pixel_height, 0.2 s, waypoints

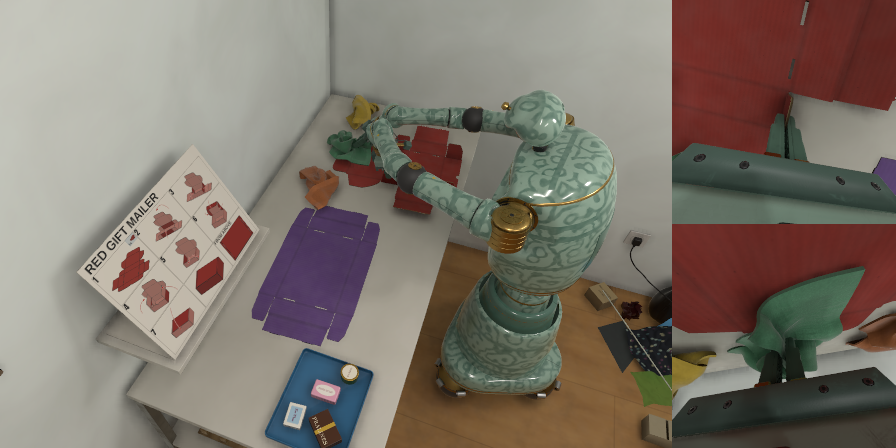R 78 1257 1564, -65 75 14, -22 0 -98, 7. L 190 1244 1370, 22 97 6, -28 12 -95, 2. Base. Camera 1296, 0 74 67, 100 0 0

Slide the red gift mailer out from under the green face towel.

R356143040500500500498 L394175051494500502498 B500500500
